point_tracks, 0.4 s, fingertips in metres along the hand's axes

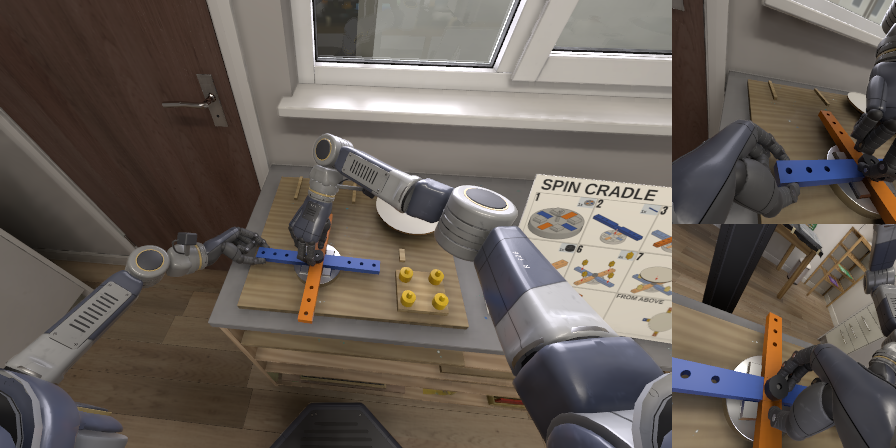R -48 65 646, -1 65 76, -49 66 -57, 31, tips 15 27 124, 24 78 126, 6 69 125, -10 40 66, -21 39 59. L -184 74 665, 80 41 44, -3 76 -65, 13, tips 15 -27 124, 17 -66 125, 6 -45 63, -10 -43 56, -22 -42 51. Base. Head 0 50. Camera 604, 0 -65 -76
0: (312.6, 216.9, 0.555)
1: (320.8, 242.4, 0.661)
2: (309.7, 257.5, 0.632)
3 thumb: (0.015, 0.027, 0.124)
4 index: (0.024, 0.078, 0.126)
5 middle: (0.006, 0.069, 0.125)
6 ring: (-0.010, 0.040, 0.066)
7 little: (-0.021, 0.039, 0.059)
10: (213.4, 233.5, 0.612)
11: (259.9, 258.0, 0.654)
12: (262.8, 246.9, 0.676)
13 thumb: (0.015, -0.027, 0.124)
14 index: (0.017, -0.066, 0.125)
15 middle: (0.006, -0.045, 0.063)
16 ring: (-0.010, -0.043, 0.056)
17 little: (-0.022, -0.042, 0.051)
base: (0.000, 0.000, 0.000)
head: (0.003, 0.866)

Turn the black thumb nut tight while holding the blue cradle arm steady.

0: (313.7, 216.6, 0.556)
1: (320.4, 245.2, 0.656)
2: (313.2, 253.6, 0.640)
3 thumb: (0.017, 0.043, 0.120)
4 index: (0.023, 0.068, 0.124)
5 middle: (0.006, 0.059, 0.122)
6 ring: (-0.010, 0.040, 0.063)
7 little: (-0.021, 0.039, 0.057)
10: (213.4, 233.4, 0.612)
11: (260.6, 255.5, 0.659)
12: (262.2, 248.8, 0.672)
13 thumb: (0.020, -0.047, 0.118)
14 index: (0.019, -0.047, 0.119)
16 ring: (-0.010, -0.044, 0.055)
17 little: (-0.021, -0.041, 0.051)
